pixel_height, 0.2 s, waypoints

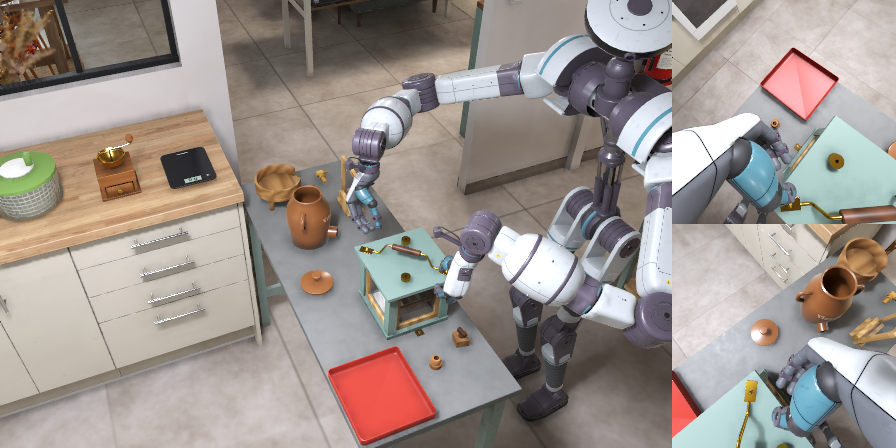R 93 1271 1438, 39 70 -60, -53 71 47, 30, tips 21 33 153, 33 83 155, 9 83 155. L 278 1268 1212, -15 70 70, 5 -70 71, 30, tips 21 -33 153, 34 -83 154, 9 -83 154. Base. Camera 1514, -1 66 75, 100 1 0

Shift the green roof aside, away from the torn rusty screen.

R370228229497516490501t500500500i500500500m500500500 L443280232509485495499t500500500i500500500m500500500 B500500500
